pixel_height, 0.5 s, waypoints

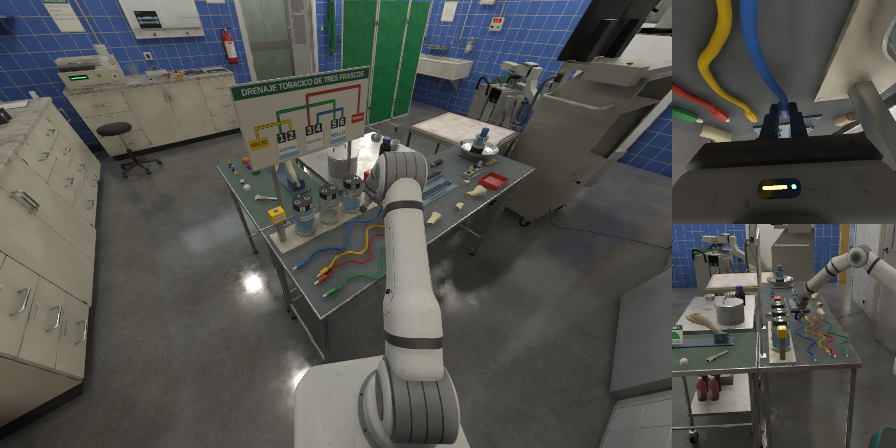R 230 661 805, 40 82 41, -64 -7 76, 14. Base. Camera 700, 0 69 72, 100 0 0

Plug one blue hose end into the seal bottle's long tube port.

R383191128501541556486 B500500500
